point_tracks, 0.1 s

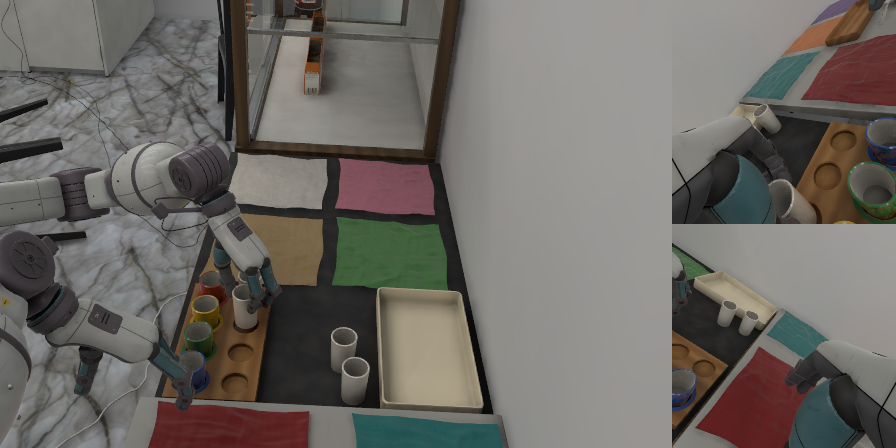R -287 232 920, -5 81 58, 100 6 1, 119, tips 21 -14 152, 30 130 154, 6 130 155. L -174 136 1223, -5 81 58, -81 -37 46, 38, tips 21 -27 153, 30 -86 154, 6 -87 154. Base. Camera 927, 5 -81 -58
0: (120.3, 325.9, 0.850)
1: (83.2, 384.0, 0.920)
2: (181.4, 389.6, 0.921)
3: (0.021, -0.014, 0.152)
4: (0.030, 0.130, 0.154)
5: (0.006, 0.130, 0.155)
10: (240.3, 244.8, 1.153)
11: (231.1, 288.9, 1.236)
12: (254.1, 302.1, 1.209)
13: (0.021, -0.027, 0.153)
14: (0.030, -0.086, 0.154)
15: (0.006, -0.087, 0.154)
base: (0.000, 0.000, 0.000)

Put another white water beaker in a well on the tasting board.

0: (120.3, 325.8, 0.850)
1: (83.1, 384.0, 0.920)
2: (181.4, 389.5, 0.921)
10: (240.4, 246.3, 1.155)
11: (234.1, 292.0, 1.235)
12: (251.2, 301.8, 1.215)
13: (0.023, -0.037, 0.151)
14: (0.030, -0.079, 0.153)
15: (0.006, -0.084, 0.153)
